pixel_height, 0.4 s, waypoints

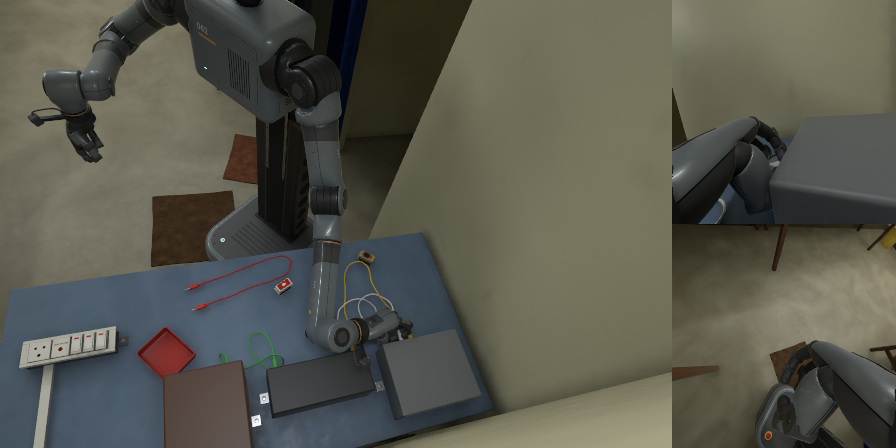R -519 880 705, 39 83 -41, -60 56 57, 6, tips 17 30 108, 25 62 109, 6 44 75, -13 40 67. L 329 1006 305, 64 75 -15, -62 39 -68, 0, tips 11 -40 105, 25 -57 108, 6 -45 63, -14 -43 57. Base. Camera 1049, 13 83 54, 99 -15 0

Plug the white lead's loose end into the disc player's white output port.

R095161168500500500499t500500500i500500500m500500500r500500500 L400338043502504501500t508488494i499516490m500500500r500500499 B500500500
